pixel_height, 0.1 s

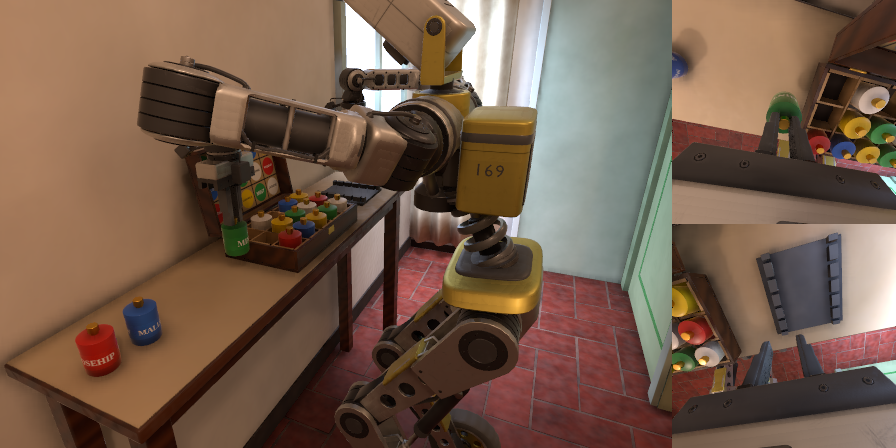R 44 293 1209, 0 100 0, 44 0 90, 34. L -214 306 781, 0 100 -1, 44 0 90, 15. Base. Camera 436, -1 39 92, 100 3 0

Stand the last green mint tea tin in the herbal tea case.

R353155143500500500500 L237202141501500500485 B500500500
